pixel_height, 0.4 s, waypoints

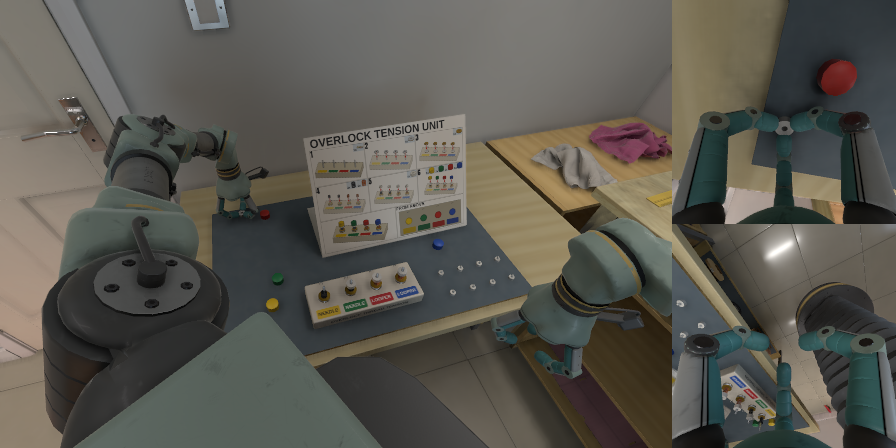R 322 527 218, 0 100 0, -64 0 -76, 36, tips 0 -26 132, 23 13 133, -23 13 133. L -277 654 655, 0 100 0, 88 0 -47, 15, tips 0 16 132, 14 -7 131, -14 -8 132. Base. Head 47 46. Camera 664, 0 73 69, 100 0 0

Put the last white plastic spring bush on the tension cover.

R525342137t500500500i500499500m500500500 L241213014500500500485t500496498i494503496m506504496 B500500500
